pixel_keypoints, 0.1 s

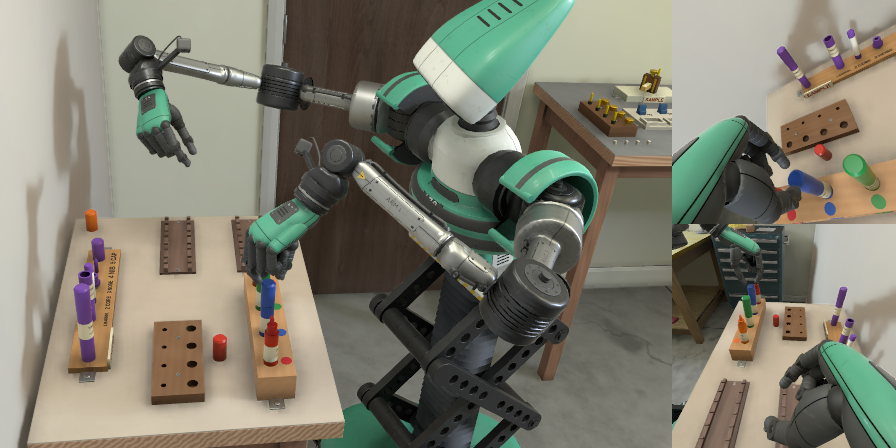R -287 -135 1459, 50 76 41, -7 51 -86, 21, tips 15 22 124, 15 72 126, 7 43 74, -10 40 66, -22 39 60. L -105 79 1182, -9 85 51, 89 -16 42, 11, tips 15 -29 124, 15 -66 125, 6 -43 74, -9 -41 66, -22 -39 59. Base. Camera 843, 9 -85 -51

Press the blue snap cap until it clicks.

R316318500355389498350401502t500500500i500501499m500500500r500500499l500500500 L436475500441571499425575501t500498500i500504500m500500500r500500500l500500500 B500500500
